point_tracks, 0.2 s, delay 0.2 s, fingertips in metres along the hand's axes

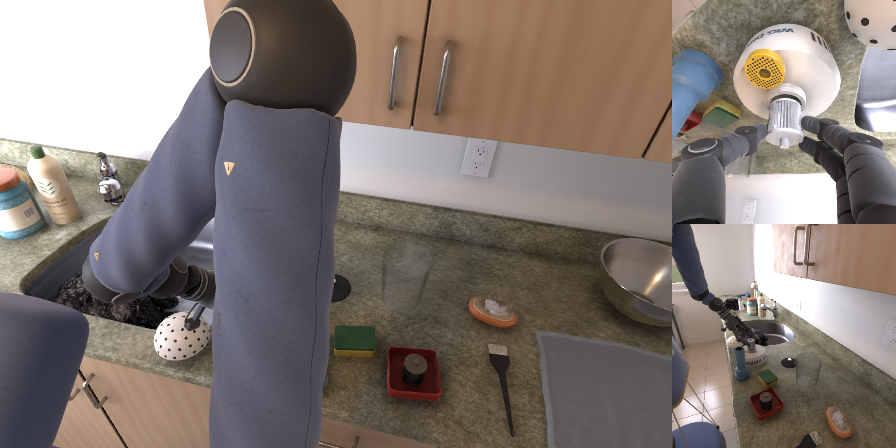R -177 171 919, 41 33 85, -74 -43 52, 40, tips 0 -32 176, 15 31 178, -15 31 178. Camera 1748, 2 -79 -62
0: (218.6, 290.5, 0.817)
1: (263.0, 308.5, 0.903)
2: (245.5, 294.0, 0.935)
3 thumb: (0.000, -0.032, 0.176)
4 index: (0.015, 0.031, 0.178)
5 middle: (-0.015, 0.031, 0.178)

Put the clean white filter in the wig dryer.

0: (220.7, 292.5, 0.823)
1: (261.7, 309.4, 0.913)
2: (248.6, 298.4, 0.936)
3 thumb: (0.000, -0.016, 0.171)
4 index: (0.015, 0.019, 0.175)
5 middle: (-0.015, 0.017, 0.174)
